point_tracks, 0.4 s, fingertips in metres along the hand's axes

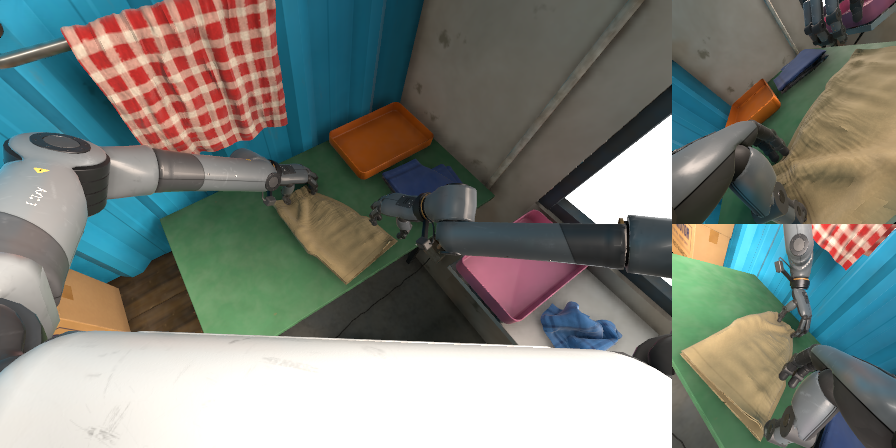R 137 8 743, -1 48 88, -77 -56 30, 56, tips 17 11 123, 27 83 125, 6 83 125, -16 83 121. L -106 -90 863, 3 44 90, -85 49 -21, 65, tips 16 -4 123, 27 -84 125, 6 -86 124, -16 -85 121. Base. Head 2 62. Camera 741, 0 -47 -88
0: (396.5, 200.7, 0.638)
1: (399.6, 234.2, 0.732)
2: (375.5, 217.9, 0.754)
3 thumb: (0.017, 0.011, 0.123)
4 index: (0.027, 0.083, 0.125)
5 middle: (0.006, 0.083, 0.125)
6 ring: (-0.016, 0.083, 0.121)
10: (293.7, 169.3, 0.755)
11: (287.5, 200.0, 0.854)
12: (312.0, 186.9, 0.872)
13 thumb: (0.016, -0.004, 0.123)
14 index: (0.027, -0.084, 0.125)
15 middle: (0.006, -0.086, 0.124)
16 ring: (-0.016, -0.085, 0.121)
base: (0.000, 0.000, 0.000)
head: (0.035, 1.081)

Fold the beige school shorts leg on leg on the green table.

0: (396.3, 200.5, 0.639)
1: (399.5, 234.0, 0.733)
2: (375.5, 217.7, 0.755)
3 thumb: (0.016, 0.010, 0.123)
5 middle: (0.006, 0.082, 0.125)
10: (296.1, 168.6, 0.759)
11: (292.9, 197.6, 0.860)
12: (311.0, 188.0, 0.873)
13 thumb: (0.017, -0.016, 0.124)
14 index: (0.026, -0.073, 0.124)
15 middle: (0.006, -0.082, 0.124)
16 ring: (-0.015, -0.077, 0.121)
base: (0.000, 0.000, -0.001)
head: (0.033, 1.079)
